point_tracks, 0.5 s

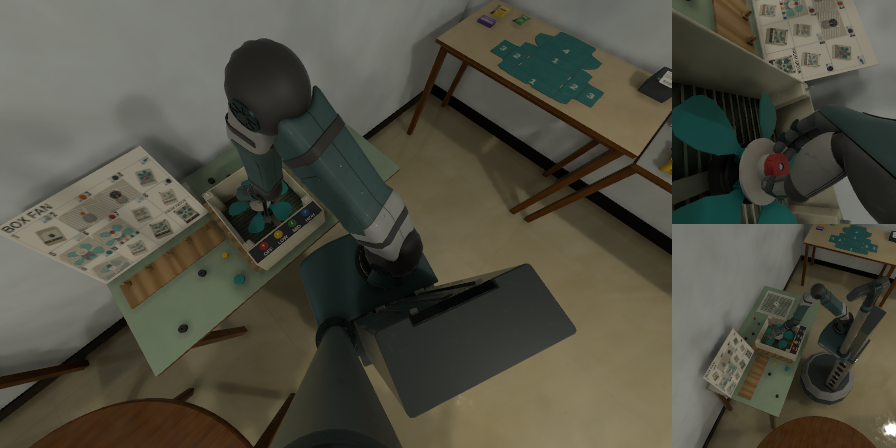R -286 -91 817, 5 7 100, -98 -18 6, 30, tips 15 24 125, 24 69 125, 7 69 125. Base. Camera 1573, 0 -36 -93
0: (241.0, 191.4, 0.697)
1: (263.1, 199.3, 0.815)
2: (250.0, 197.0, 0.818)
3: (0.015, 0.024, 0.125)
4: (0.024, 0.069, 0.125)
5: (0.007, 0.069, 0.125)
base: (0.000, 0.000, 0.000)

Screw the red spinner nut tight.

0: (241.1, 191.3, 0.697)
1: (260.3, 198.8, 0.816)
2: (252.8, 197.5, 0.818)
3: (0.017, 0.047, 0.119)
4: (0.023, 0.057, 0.123)
5: (0.006, 0.057, 0.122)
